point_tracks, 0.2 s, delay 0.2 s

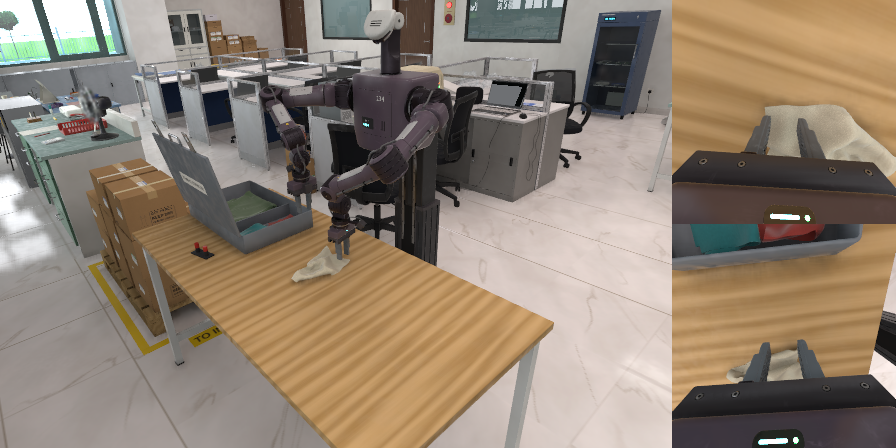R -125 -62 1708, 5 90 44, 77 -32 55, 35. L 27 114 1643, 7 89 44, -60 39 -70, 35. Base. Camera 1674, -5 -89 -44
0: (300.6, 178.7, 1.655)
1: (297.6, 209.4, 1.693)
2: (308.9, 205.3, 1.724)
10: (340.2, 224.8, 1.590)
11: (337.9, 256.2, 1.624)
12: (346.4, 249.8, 1.662)
base: (0.000, 0.000, 0.000)

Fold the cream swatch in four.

0: (300.9, 179.2, 1.664)
1: (297.9, 209.8, 1.702)
2: (309.2, 205.6, 1.733)
10: (340.6, 229.8, 1.598)
11: (338.1, 261.0, 1.632)
12: (346.6, 254.6, 1.670)
